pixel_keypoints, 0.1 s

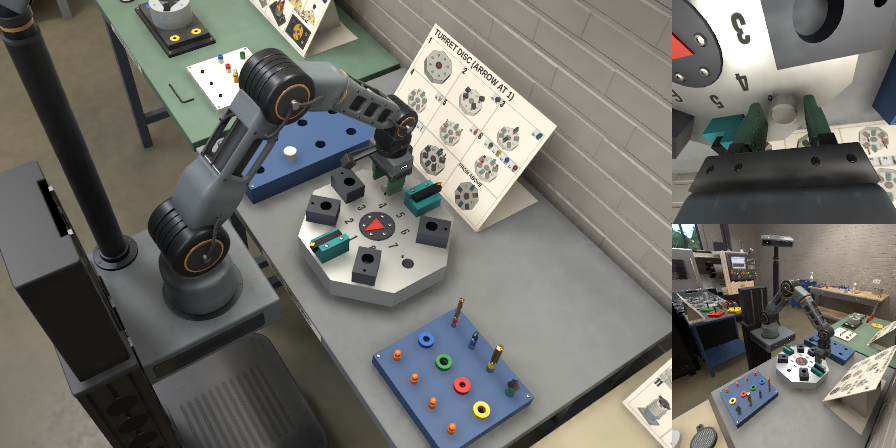R 117 -99 1429, -2 63 78, -52 -67 53, 46. Base. Camera 1153, 2 -62 -78

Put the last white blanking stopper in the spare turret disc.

R552363489556436490539408490 B500500500
